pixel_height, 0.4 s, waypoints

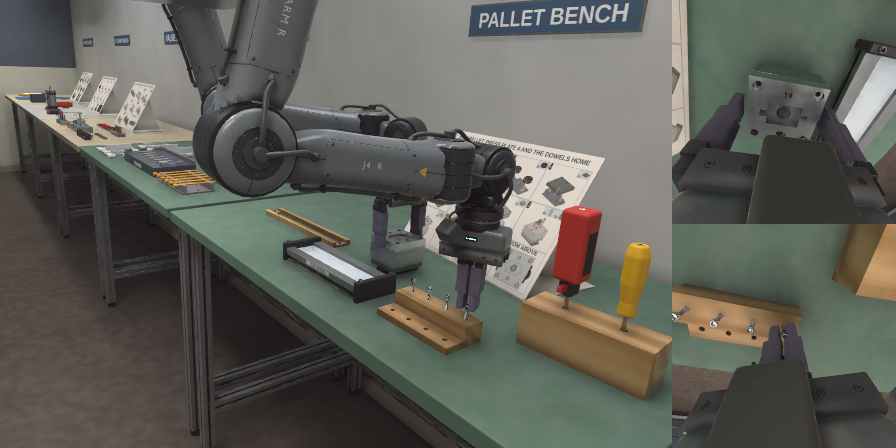R 219 341 742, 0 100 0, 85 0 -52, 8. L 142 333 1028, 0 100 0, -81 0 -59, 92. Base. Camera 408, 1 29 96, 100 -4 0

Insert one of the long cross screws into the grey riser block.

R471270117500501500492 L397234078 B500500500
